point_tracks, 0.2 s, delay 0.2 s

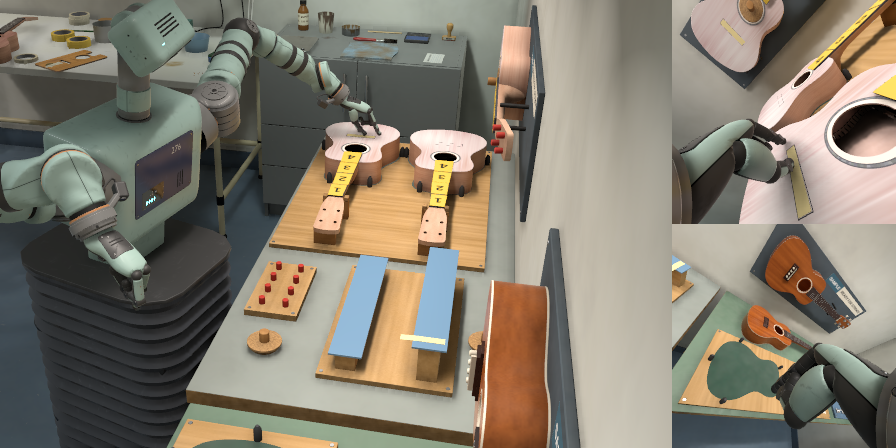R -286 114 1111, -1 87 49, 76 33 -56, 0, tips 17 37 67, 15 39 104, 5 37 62. L 79 -258 2218, 16 88 45, -99 13 10, 5, tips 13 -42 101, 17 -82 106, 5 -37 58. Base. Camera 934, 2 -87 -49
0: (123.8, 230.1, 1.052)
1: (129.7, 300.5, 1.117)
2: (138.3, 305.9, 1.106)
3: (0.017, 0.037, 0.067)
4: (0.015, 0.039, 0.104)
5: (0.005, 0.037, 0.062)
10: (356.9, 91.7, 2.164)
11: (358.5, 132.7, 2.220)
12: (367.4, 131.5, 2.217)
13: (0.013, -0.042, 0.101)
14: (0.017, -0.082, 0.106)
15: (0.005, -0.037, 0.058)
base: (0.000, 0.000, 0.000)

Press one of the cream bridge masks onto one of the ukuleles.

0: (124.0, 230.1, 1.053)
1: (130.0, 300.4, 1.117)
2: (138.6, 305.8, 1.106)
4: (0.015, 0.040, 0.105)
10: (346.2, 91.3, 2.170)
11: (346.8, 132.3, 2.225)
12: (357.8, 130.8, 2.222)
13: (0.012, -0.036, 0.104)
14: (0.017, -0.084, 0.105)
15: (0.005, -0.037, 0.059)
